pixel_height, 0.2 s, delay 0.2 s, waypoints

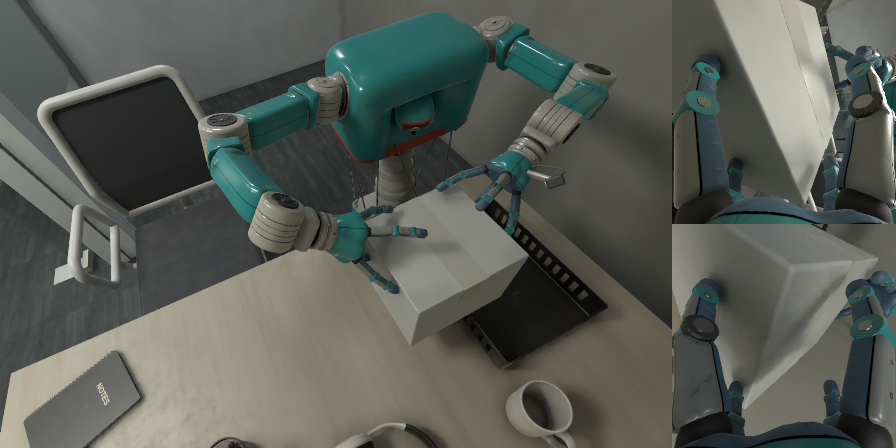R 42 492 323, 79 60 13, 61 -76 -21, 126, tips 0 -74 123, 73 0 123, 0 73 123, -75 0 122. L 202 499 394, -71 42 -56, -11 -85 -51, 126, tips 0 73 123, 75 0 123, 0 -75 122, -73 0 123. Camera 753, -9 79 61, 99 11 0

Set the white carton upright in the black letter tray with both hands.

R438224262501495497493t500516505i500500500m500500500r524500507 L508194257498500503494t500500500i483500506m500527507
